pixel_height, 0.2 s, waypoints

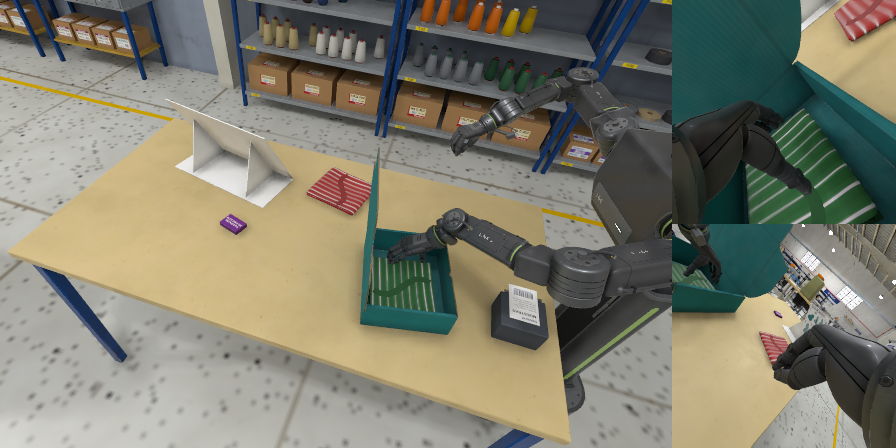R 465 702 1047, -30 95 -8, -92 -31 -24, 0, tips 11 34 104, 18 41 105, 3 41 105, -11 42 102, -23 44 92. L 264 829 676, -3 100 0, 100 3 -9, 81, tips 12 9 104, 18 -87 105, 4 -87 105, -11 -88 102, -23 -84 88. Base. Camera 906, 5 72 69, 100 -7 0

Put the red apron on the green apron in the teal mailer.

R456152204t499503499i500497499m500499500r500501500l500500500 L411242144499501500500t500500500i500501500m500500500r500500500l499497498 B501500500
